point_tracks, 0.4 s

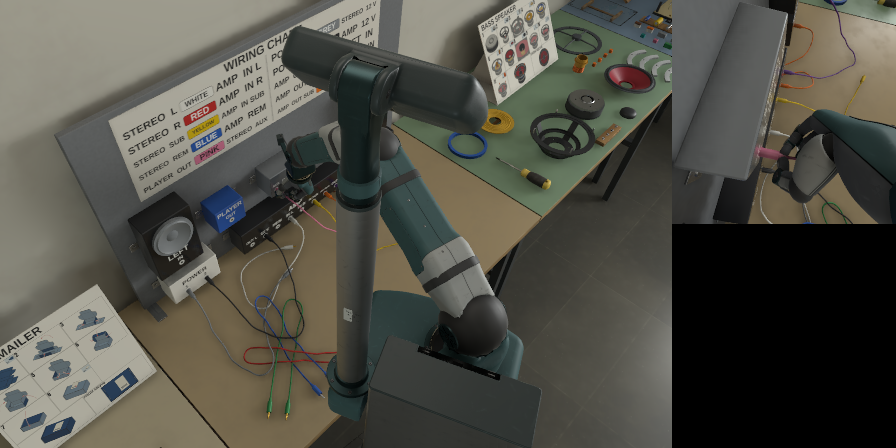R -146 -69 1533, -68 48 56, 69 15 71, 0, tips 16 38 106, 19 52 107, 7 45 63. Base. Camera 1326, 0 -64 -77
0: (310.0, 174.9, 1.465)
1: (278.7, 197.2, 1.526)
2: (284.3, 198.5, 1.540)
3: (0.016, 0.038, 0.106)
4: (0.019, 0.052, 0.107)
5: (0.007, 0.045, 0.063)
base: (0.000, 0.000, 0.000)

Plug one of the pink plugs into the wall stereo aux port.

0: (310.0, 174.6, 1.465)
1: (276.9, 196.5, 1.521)
2: (285.8, 198.6, 1.543)
3: (0.018, 0.027, 0.108)
4: (0.017, 0.066, 0.108)
5: (0.006, 0.044, 0.073)
